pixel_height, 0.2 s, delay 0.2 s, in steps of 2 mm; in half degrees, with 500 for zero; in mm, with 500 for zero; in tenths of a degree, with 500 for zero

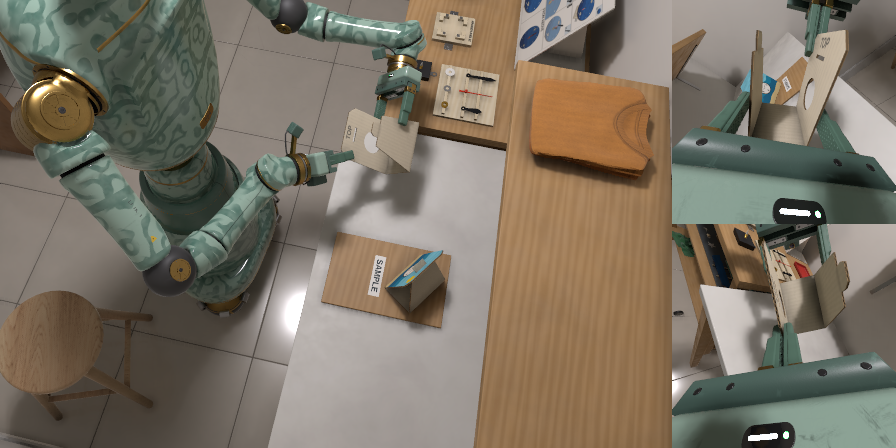R 46 1096 643, 80 38 46, 56 -76 -34, 2. L 146 1081 724, -21 28 -94, -51 79 34, 87. Base. Camera 2029, 2 92 40, 100 -2 0

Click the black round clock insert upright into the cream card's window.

R346155467500500500501 L389121475501500500499
